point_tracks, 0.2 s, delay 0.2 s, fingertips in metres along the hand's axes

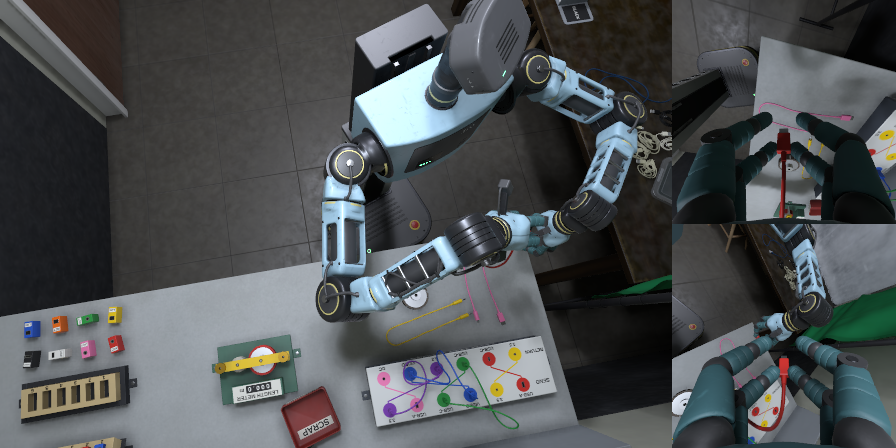R 365 3 784, 69 -10 71, 72 14 -68, 23, tips 19 -20 131, 19 20 131, -19 11 131, -19 -12 131. L 504 40 1059, -18 31 93, 38 90 -23, 23, tips 19 20 131, 19 -20 131, -19 -13 130, -19 13 130. Base. Camera 1209, 0 -25 -97
0: (497.5, 231.5, 0.698)
1: (511.2, 222.8, 0.798)
2: (534.3, 226.1, 0.769)
3 thumb: (0.019, -0.020, 0.131)
4 index: (0.019, 0.020, 0.131)
5 middle: (-0.019, 0.011, 0.131)
6 ring: (-0.019, -0.012, 0.131)
10: (557.9, 224.2, 0.947)
11: (530.3, 245.9, 1.054)
12: (522.2, 230.9, 1.064)
13 thumb: (0.019, 0.020, 0.131)
14 index: (0.019, -0.020, 0.131)
15 middle: (-0.019, -0.013, 0.130)
16 ring: (-0.019, 0.013, 0.130)
base: (0.000, 0.000, 0.000)

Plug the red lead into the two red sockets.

0: (476.4, 244.5, 0.758)
1: (483.7, 246.4, 0.867)
2: (503.3, 238.9, 0.844)
5 middle: (-0.019, -0.004, 0.124)
6 ring: (-0.019, 0.004, 0.124)
10: (560.3, 223.6, 0.946)
11: (532.3, 245.3, 1.053)
12: (524.2, 230.4, 1.063)
14 index: (0.019, -0.020, 0.132)
15 middle: (-0.019, 0.004, 0.123)
16 ring: (-0.019, -0.004, 0.123)
